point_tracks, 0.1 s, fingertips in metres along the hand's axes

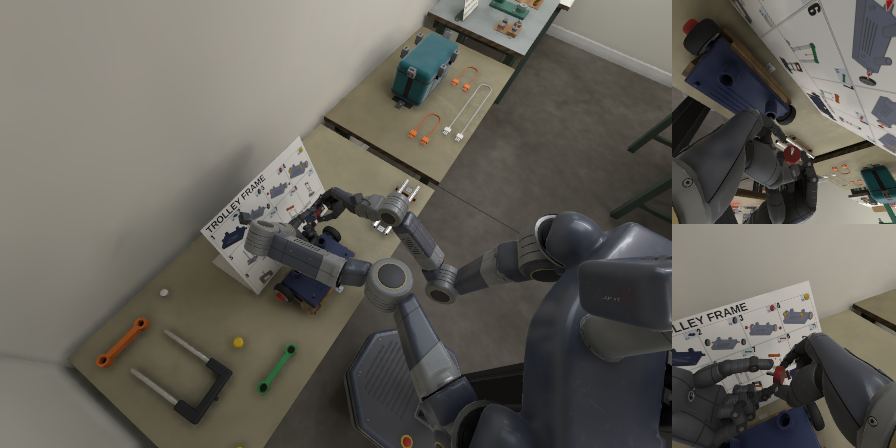R -49 -32 950, -74 50 45, -31 -84 44, 13, tips 15 28 124, 16 66 125, 6 45 63, -10 43 56, -22 42 51. L -68 -15 942, 57 -58 58, 3 -69 -72, 27, tips 16 -18 124, 15 -76 125, 7 -44 74, -10 -40 63, -22 -39 58. Base. Camera 1016, 10 -49 -87
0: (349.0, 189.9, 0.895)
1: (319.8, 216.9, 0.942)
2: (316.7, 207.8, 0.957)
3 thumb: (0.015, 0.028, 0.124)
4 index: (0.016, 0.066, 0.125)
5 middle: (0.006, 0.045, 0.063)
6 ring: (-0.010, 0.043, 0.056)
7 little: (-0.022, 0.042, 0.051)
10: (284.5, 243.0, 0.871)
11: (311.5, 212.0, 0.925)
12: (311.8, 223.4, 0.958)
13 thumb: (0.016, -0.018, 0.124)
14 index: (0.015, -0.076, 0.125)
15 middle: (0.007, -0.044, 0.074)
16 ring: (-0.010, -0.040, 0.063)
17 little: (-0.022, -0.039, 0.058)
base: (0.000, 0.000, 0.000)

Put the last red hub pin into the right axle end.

0: (349.0, 190.0, 0.895)
1: (319.2, 215.2, 0.945)
2: (317.3, 209.6, 0.954)
3 thumb: (0.020, 0.062, 0.110)
4 index: (0.021, 0.034, 0.111)
5 middle: (0.007, 0.045, 0.063)
7 little: (-0.021, 0.042, 0.051)
10: (278.8, 248.3, 0.857)
11: (306.6, 216.6, 0.911)
12: (307.0, 227.9, 0.944)
14 index: (0.015, -0.075, 0.125)
16 ring: (-0.010, -0.040, 0.065)
